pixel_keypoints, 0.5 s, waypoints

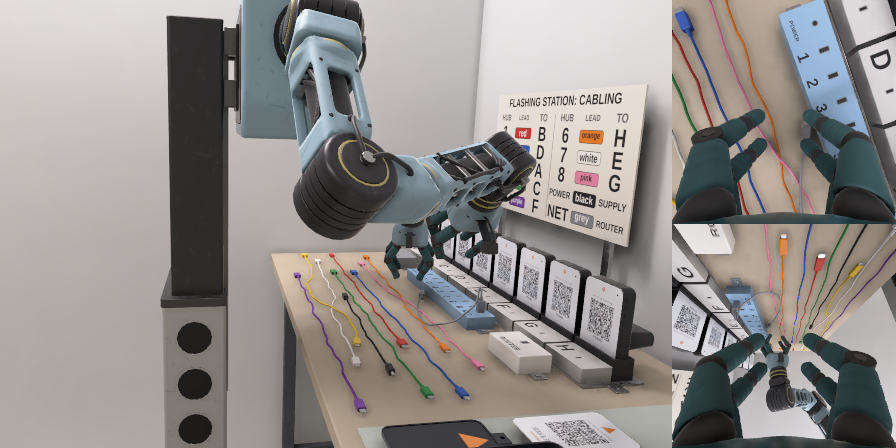R 206 35 995, -16 56 81, -98 1 -20, 38, tips 19 -27 131, 19 27 131, -19 27 131, -19 -27 131. L 173 109 1348, 2 86 50, 98 7 -16, 38, tips 19 27 131, 19 -27 131, -19 -27 131, -19 27 131. Base. Camera 407, 3 -98 -18

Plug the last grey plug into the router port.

R640468500i500500500m500499500r500500500 L573502500586568499556565501t500537498i500521495m500522495r500526500 B500500500
